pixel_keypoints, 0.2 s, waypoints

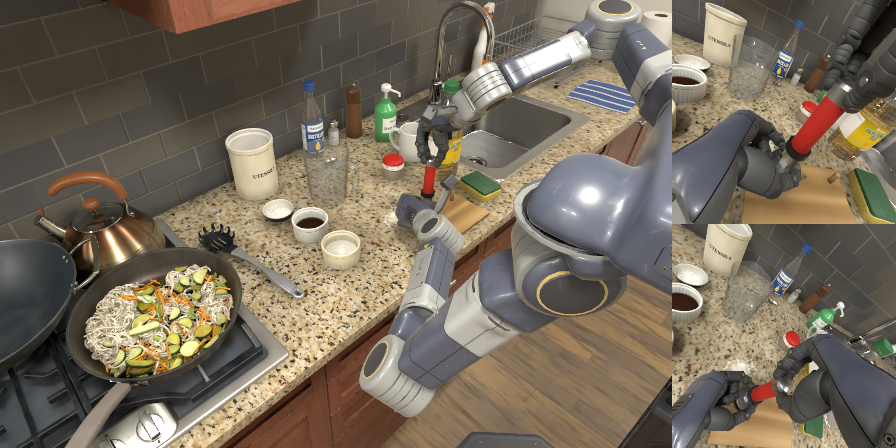R 211 -143 1029, 3 77 64, -45 -56 69, 14, tips 7 33 122, 24 58 124, 5 65 125, -10 41 57, -21 40 52. L 215 -49 1105, 51 -11 85, 83 34 -45, 15, tips 18 -26 125, 17 -69 125, 6 -43 73, -9 -40 64, -21 -40 58. Base. Camera 759, -4 -77 -64

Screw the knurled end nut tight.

R599328501594406505593399497t516530487i497488495m500481491r500501499l500500500 L568477504595475502580467505t497500500i498500500m500500499r500500499l500500500 B500500500
